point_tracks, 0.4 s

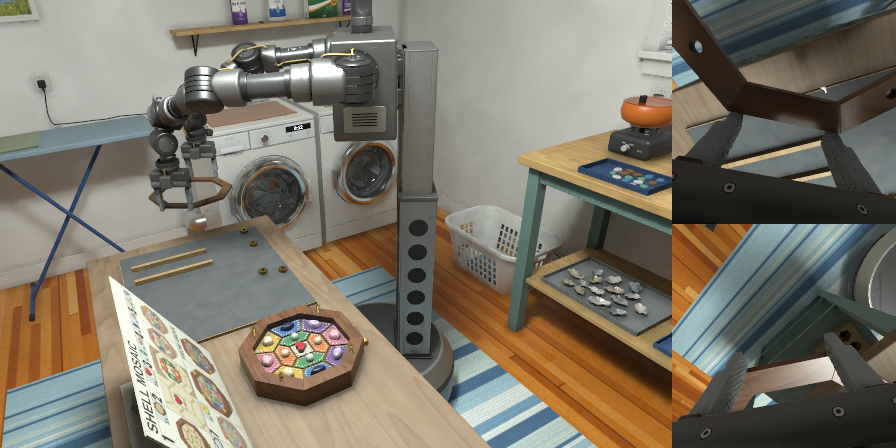R -480 -178 1773, 5 87 49, 100 -1 -8, 80. L -499 -54 1530, 4 90 43, 100 -1 -8, 80. Base. Camera 763, -5 -89 -46
0: (196.2, 142.4, 1.714)
1: (189.1, 174.2, 1.777)
2: (216.0, 173.7, 1.769)
10: (168.1, 169.4, 1.478)
11: (191.1, 205.7, 1.526)
12: (159.9, 206.1, 1.534)
base: (0.000, 0.000, 0.000)

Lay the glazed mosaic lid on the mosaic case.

0: (196.0, 142.5, 1.705)
1: (188.1, 175.0, 1.763)
2: (215.4, 174.4, 1.757)
10: (169.4, 167.6, 1.485)
11: (192.6, 203.2, 1.536)
12: (161.8, 203.5, 1.545)
base: (0.000, 0.000, -0.250)
